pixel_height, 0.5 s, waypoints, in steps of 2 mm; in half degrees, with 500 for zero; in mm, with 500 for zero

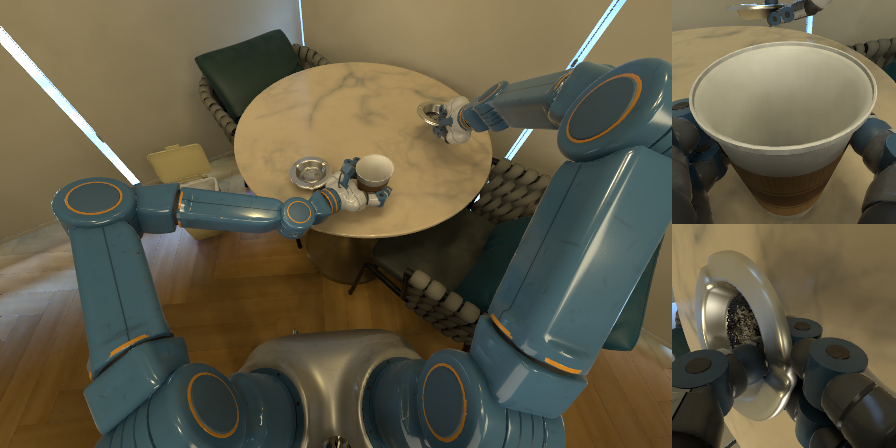R 292 492 631, -12 73 67, 14 68 -72, 0, tips 0 -15 114, 16 2 116, -17 1 116. L 82 507 450, 76 18 63, 64 0 -77, 70, tips 0 48 116, 15 -46 117, -15 -43 118. Camera 1330, 0 84 54, 100 0 0

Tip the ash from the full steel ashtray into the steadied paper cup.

R439122427504481496500t500514491i499488492m502488491 L369180411500500500485t500497500i500502500m499503499
